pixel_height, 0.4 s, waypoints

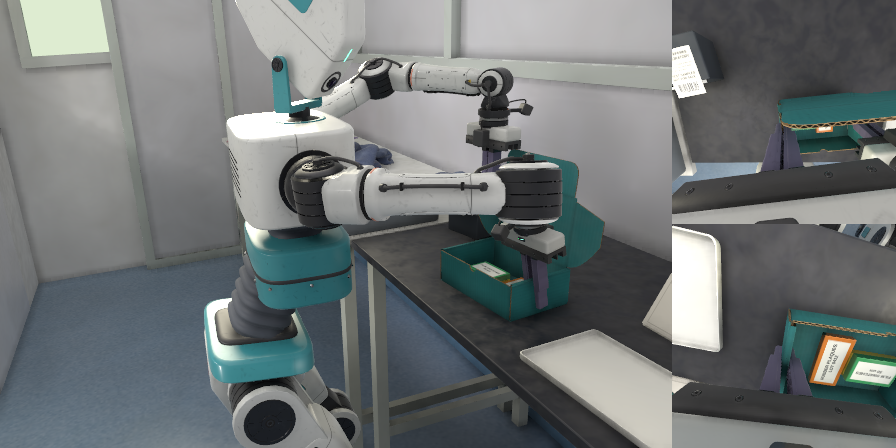R 387 546 1049, 18 98 8, -43 0 90, 9. L 339 385 1269, -2 100 0, 47 0 -88, 2. Base. Camera 575, -2 32 95, 100 5 0

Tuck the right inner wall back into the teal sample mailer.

R536301024500499502497 L489195190499500501498 B500500500
